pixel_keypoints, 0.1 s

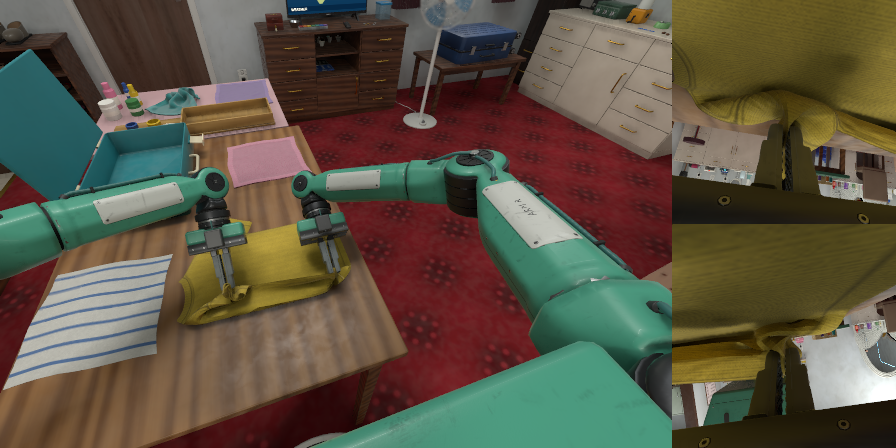R -6 99 642, 28 90 -32, 95 -21 22, 4. L -228 125 604, 22 98 -2, 95 -21 21, 4. Base. Head -18 46. Camera 570, 0 -70 -72

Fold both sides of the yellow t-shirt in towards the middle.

R482491506489565503502560506 L380503518399582517384587515 B500500500
